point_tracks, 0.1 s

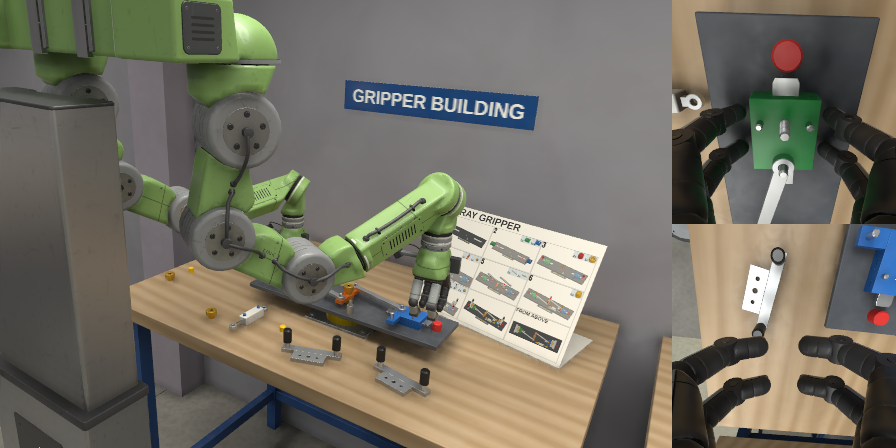R 190 185 1119, -5 95 32, 43 -27 86, 22, tips 19 -19 131, 18 19 130, -18 19 130, -18 -20 130. L -120 145 1487, -4 95 32, 54 -25 80, 66, tips 18 41 147, 18 -41 147, -18 -41 147, -18 41 147. Base. Camera 1534, 4 -95 -32
0: (433.0, 259.1, 1.081)
1: (424.0, 317.2, 1.101)
2: (429.8, 308.7, 1.137)
3: (0.019, -0.019, 0.131)
4: (0.018, 0.019, 0.130)
5: (-0.018, 0.019, 0.130)
6: (-0.018, -0.020, 0.130)
10: (291.8, 234.7, 1.449)
11: (300.6, 270.9, 1.521)
12: (281.6, 281.1, 1.452)
13: (0.018, 0.041, 0.147)
14: (0.018, -0.041, 0.147)
15: (-0.018, -0.041, 0.147)
16: (-0.018, 0.041, 0.147)
base: (0.000, 0.000, 0.000)

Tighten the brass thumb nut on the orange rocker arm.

0: (433.1, 259.1, 1.081)
1: (424.1, 317.2, 1.101)
2: (429.8, 308.7, 1.137)
4: (0.018, 0.019, 0.131)
10: (291.9, 232.2, 1.446)
11: (300.8, 268.5, 1.519)
12: (281.5, 278.7, 1.450)
14: (0.018, -0.042, 0.147)
15: (-0.018, -0.042, 0.147)
